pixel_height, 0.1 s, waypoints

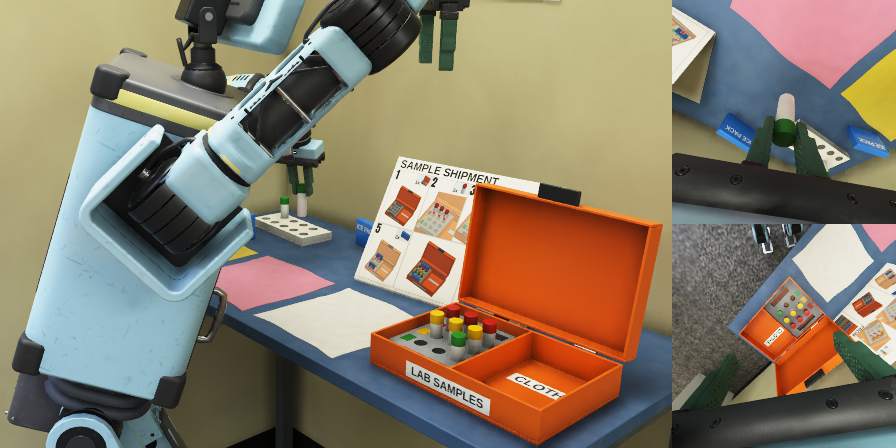R 155 101 1254, 0 100 0, -15 0 99, 110. L -69 449 1802, 10 96 24, -91 -1 41, 24. Base. Camera 636, 1 28 96, 100 -2 0

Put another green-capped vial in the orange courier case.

R435058534 L306191188499507500490 B500500500
